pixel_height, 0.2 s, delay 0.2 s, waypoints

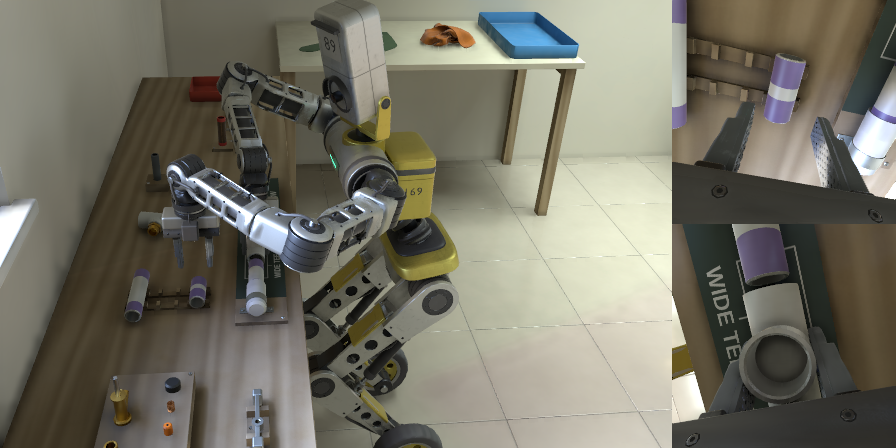R -166 918 1387, 3 94 -34, -100 0 -9, 41. L -276 848 1233, 0 100 0, 99 0 10, 49. Base. Camera 953, 1 52 85, 100 -2 0

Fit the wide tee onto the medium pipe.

R255257034500500500490 L194260105500500500500 B500500500
